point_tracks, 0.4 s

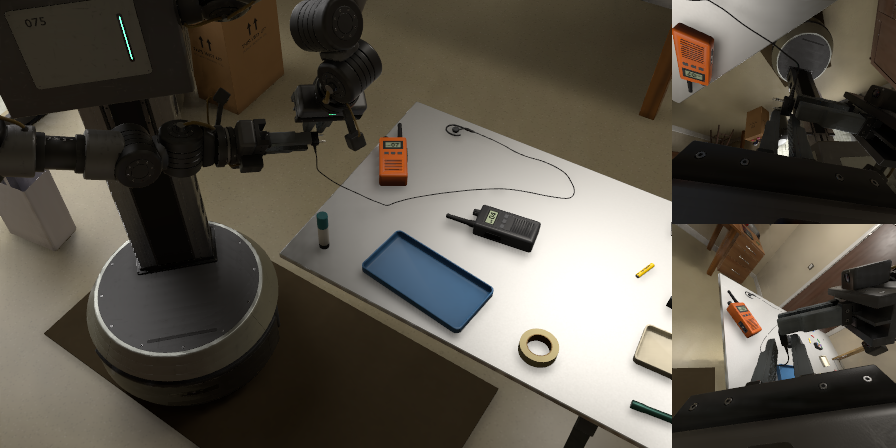R -58 -142 1268, 94 -9 32, 28 -27 -92, 20. L -38 -170 1271, -28 27 92, -95 9 -31, 13. Camera 1934, -4 -65 -76
0: (232.7, 144.6, 1.230)
1: (298.5, 144.9, 1.286)
2: (304.1, 136.4, 1.249)
10: (332.2, 95.4, 1.160)
11: (304.0, 125.4, 1.265)
12: (322.1, 124.5, 1.276)

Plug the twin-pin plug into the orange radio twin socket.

0: (240.6, 144.1, 1.234)
1: (305.9, 144.7, 1.291)
2: (311.6, 136.1, 1.254)
10: (332.3, 95.5, 1.160)
11: (307.7, 125.4, 1.268)
12: (318.7, 124.8, 1.274)
